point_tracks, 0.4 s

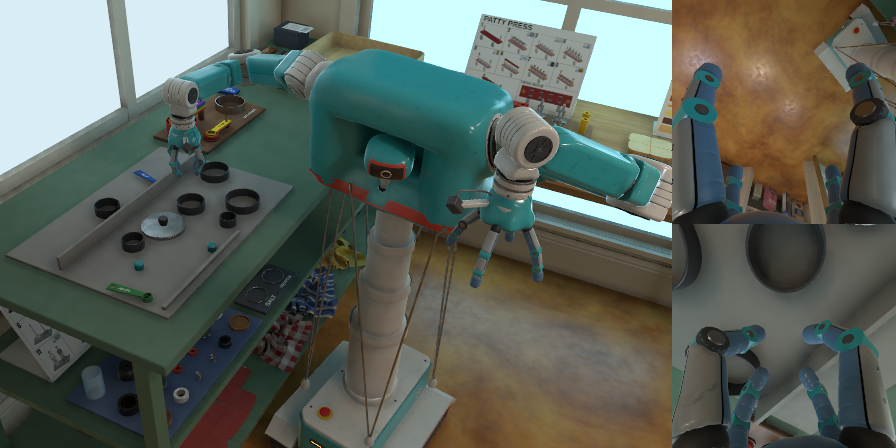R -397 -150 1717, -5 82 57, -87 -32 38, 48, tips 0 -31 123, 31 0 123, 0 31 123, -30 0 124. L 251 53 1023, -7 81 58, -84 -36 41, 126, tips 0 73 123, 73 0 123, 0 -73 123, -73 0 123. Base. Camera 987, 7 -81 -58
0: (182.7, 126.2, 1.649)
1: (196.3, 170.6, 1.704)
2: (176.3, 163.3, 1.730)
3: (0.000, -0.031, 0.123)
4: (0.031, 0.000, 0.123)
5: (0.000, 0.031, 0.123)
6: (-0.030, 0.000, 0.124)
10: (510.0, 192.7, 0.954)
11: (450.8, 238.9, 1.053)
12: (536.9, 274.4, 0.993)
13: (0.000, 0.073, 0.123)
14: (0.073, 0.000, 0.123)
15: (0.000, -0.073, 0.123)
16: (-0.073, 0.000, 0.123)
base: (0.000, 0.000, 0.000)

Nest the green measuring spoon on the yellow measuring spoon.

0: (170.7, 143.8, 1.570)
1: (187.7, 188.6, 1.629)
2: (163.5, 183.7, 1.645)
3: (0.000, -0.031, 0.124)
4: (0.031, 0.000, 0.124)
6: (-0.030, 0.000, 0.123)
10: (510.0, 192.8, 0.954)
11: (450.9, 239.0, 1.053)
12: (536.9, 274.4, 0.993)
